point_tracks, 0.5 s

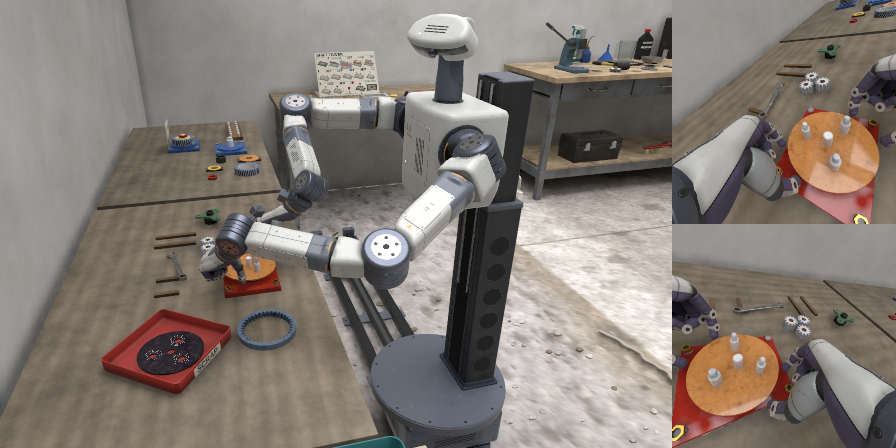R -191 75 1376, -14 98 14, -88 -19 43, 32, tips 15 14 125, 15 79 126, 7 44 75, -10 40 67, -22 39 60. L -262 132 1257, 18 71 68, 88 19 -44, 32, tips 15 -14 124, 15 -79 125, 6 -43 74, -10 -41 66, -21 -39 60. Base. Camera 705, -1 -90 -44
0: (270.5, 207.0, 1.360)
1: (273.1, 252.3, 1.365)
2: (257.4, 248.3, 1.388)
3: (0.015, 0.014, 0.125)
4: (0.015, 0.079, 0.126)
5: (0.007, 0.044, 0.075)
6: (-0.010, 0.040, 0.067)
7: (-0.022, 0.039, 0.060)
10: (213.3, 243.0, 1.176)
11: (238.4, 278.4, 1.246)
12: (221.9, 273.6, 1.269)
13: (0.015, -0.014, 0.124)
14: (0.015, -0.079, 0.125)
15: (0.006, -0.043, 0.074)
16: (-0.010, -0.041, 0.066)
17: (-0.021, -0.039, 0.060)
base: (0.000, 0.000, 0.000)

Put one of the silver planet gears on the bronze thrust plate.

0: (269.6, 186.1, 1.333)
1: (271.8, 232.4, 1.338)
2: (255.8, 228.5, 1.361)
4: (0.015, 0.080, 0.126)
6: (-0.011, 0.040, 0.066)
7: (-0.021, 0.039, 0.060)
10: (210.8, 218.8, 1.149)
11: (235.9, 256.7, 1.219)
12: (219.1, 251.9, 1.241)
13: (0.015, -0.015, 0.124)
14: (0.015, -0.080, 0.125)
15: (0.006, -0.043, 0.073)
